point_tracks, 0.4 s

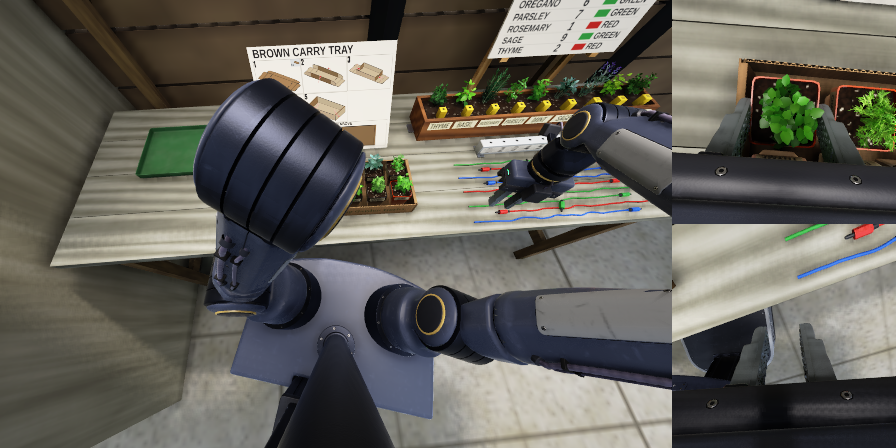R 401 -53 543, 0 39 92, 98 17 -7, 26. L -28 -161 675, -3 -5 100, 100 -6 3, 54. Base. Camera 642, 0 -39 -92
0: (542.6, 171.0, 0.433)
1: (490.6, 199.5, 0.545)
2: (510.5, 202.6, 0.541)
10: (325.4, 160.7, 0.556)
11: (338.1, 169.0, 0.676)
12: (313.5, 170.3, 0.674)
base: (0.000, 0.000, 0.000)

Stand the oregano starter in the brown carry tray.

0: (542.6, 171.1, 0.433)
1: (490.6, 199.5, 0.545)
2: (510.5, 202.7, 0.541)
10: (325.5, 163.5, 0.565)
11: (336.5, 171.3, 0.685)
12: (315.5, 172.4, 0.684)
